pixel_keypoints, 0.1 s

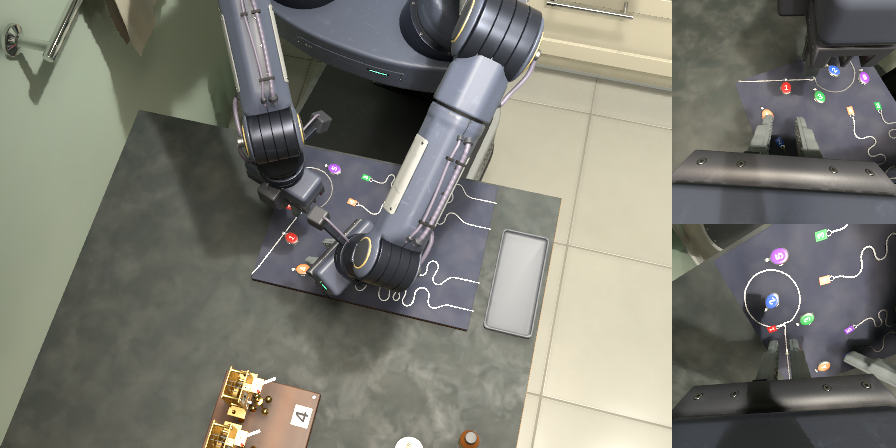R -70 -31 1314, 6 39 92, 81 51 -27, 14. L -22 47 1278, -39 -1 92, 67 -69 28, 29. Camera 1254, -6 -39 -92

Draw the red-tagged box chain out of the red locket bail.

R446420504447463504463479504 L515548509490524506470560506
